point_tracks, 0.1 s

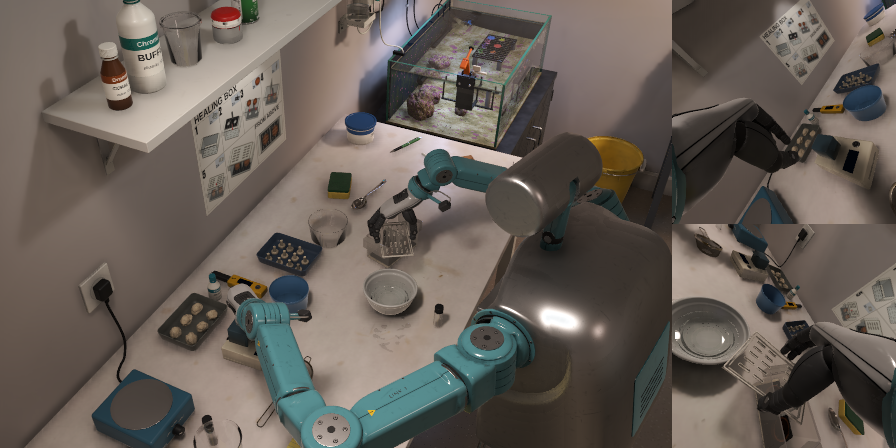R 146 31 1805, 1 78 63, -100 4 -4, 75, tips 15 0 124, 21 89 126, 4 90 126. L -194 197 1486, -16 55 82, 50 76 -42, 6, tips 15 -32 124, 15 -62 125, 6 -43 74. Base. Camera 1288, -2 -77 -63
0: (394.9, 197.4, 1.729)
1: (411.6, 234.4, 1.806)
2: (374.3, 236.1, 1.803)
3: (0.015, 0.000, 0.124)
4: (0.021, 0.089, 0.126)
5: (0.004, 0.090, 0.126)
10: (245.1, 290.2, 1.388)
11: (244.7, 322.8, 1.481)
12: (239.2, 312.7, 1.492)
13: (0.015, -0.032, 0.124)
14: (0.015, -0.062, 0.125)
15: (0.006, -0.043, 0.074)
base: (0.000, 0.000, 0.000)

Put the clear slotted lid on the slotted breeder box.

0: (394.5, 193.6, 1.741)
1: (408.4, 232.1, 1.814)
2: (376.9, 230.2, 1.821)
3: (0.015, 0.004, 0.124)
4: (0.021, 0.086, 0.126)
5: (0.004, 0.089, 0.126)
10: (245.1, 290.2, 1.388)
11: (244.6, 322.6, 1.481)
12: (239.2, 312.8, 1.492)
13: (0.015, -0.033, 0.124)
14: (0.015, -0.061, 0.125)
15: (0.007, -0.043, 0.074)
